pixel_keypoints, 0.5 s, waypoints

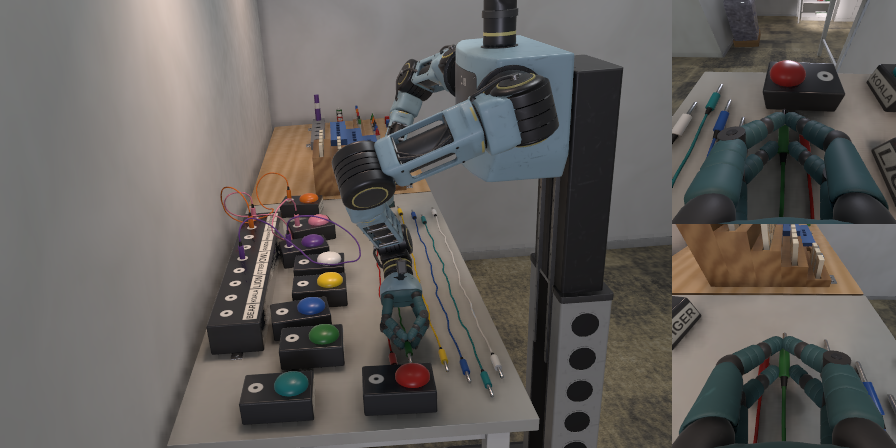R 126 -67 1858, 2 17 98, 100 -9 0, 0, tips 19 -8 130, 19 6 130, -19 13 132, -19 -13 132. L 136 217 1166, 6 81 -58, -100 8 1, 0, tips 19 7 131, 19 -6 130, -19 -13 132, -19 12 131. Base. Camera 705, -8 -92 -38

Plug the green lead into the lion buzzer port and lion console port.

R530395418525418422535418422t500502499i500497499m500493498r500506498 L548508408552597410563596411t500499499i500504498m500507498r500494498 B500500500
